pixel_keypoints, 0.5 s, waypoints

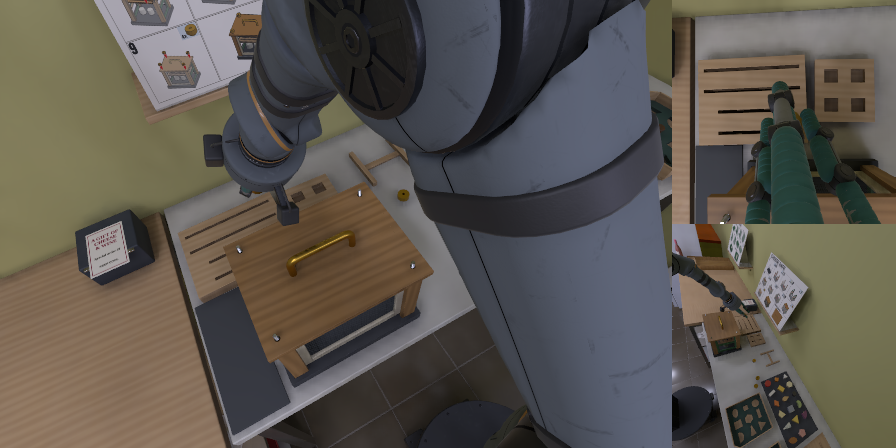R -142 -78 615, -30 10 95, 39 -89 22, 32. Base. Camera 670, -9 -56 -82

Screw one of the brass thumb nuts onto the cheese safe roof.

R427471329418498369423481359 B500500500
